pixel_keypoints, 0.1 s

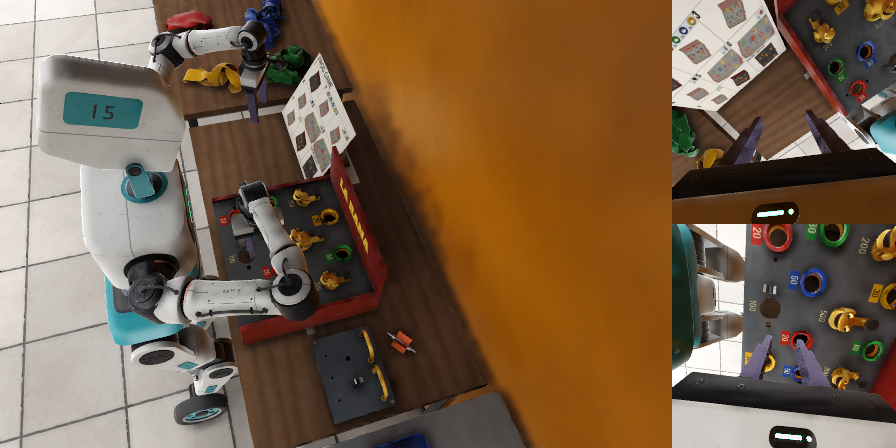R -211 75 1382, -6 55 83, 95 -21 21, 44. L -237 -357 1513, -6 55 83, -22 80 -55, 80. Base. Camera 1400, 6 -56 -83

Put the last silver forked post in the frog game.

R436529487427566488450558488 L420280500418343500428311500 B500500500
